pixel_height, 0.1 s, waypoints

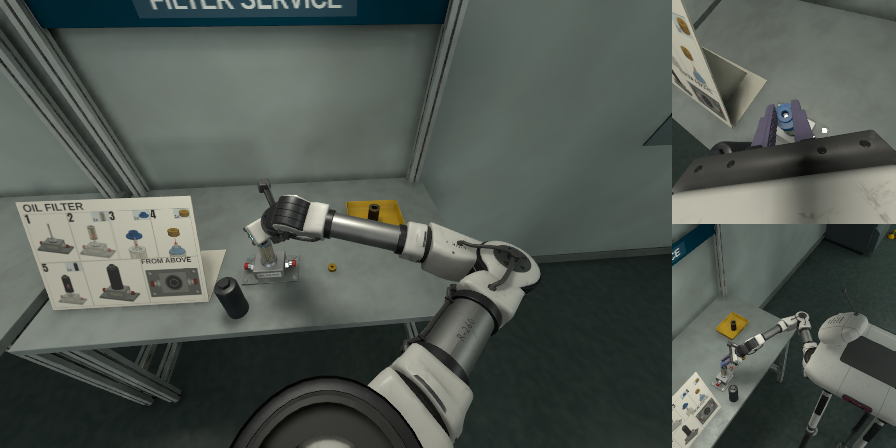R -199 469 463, -52 67 52, 70 0 71, 21. Base. Head -5 44. Camera 659, 0 70 71, 100 0 0

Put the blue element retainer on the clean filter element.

R259229184500500500479 B500500500 E501500
